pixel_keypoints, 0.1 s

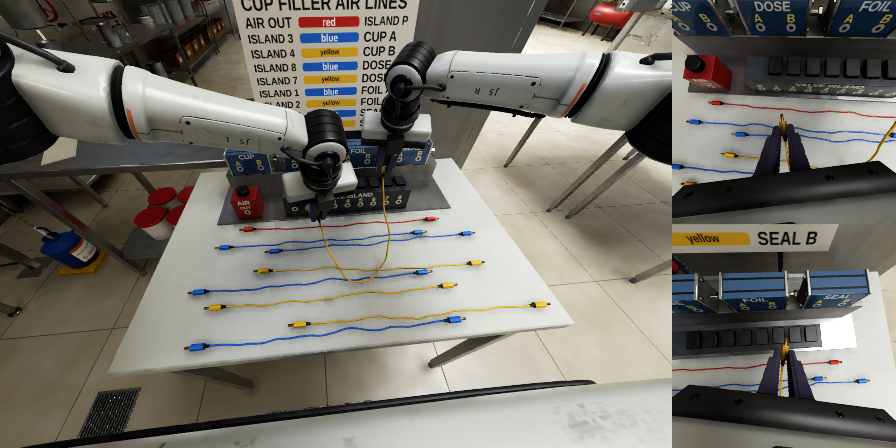R 122 -137 581, 4 35 93, 99 8 -7, 13. L -45 -23 548, -11 36 93, 95 -22 19, 13. Base. Head -5 50. Camera 1368, 0 -64 -77

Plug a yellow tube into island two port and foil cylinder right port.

R548371558535417546542416550 L483456598487487576479488584
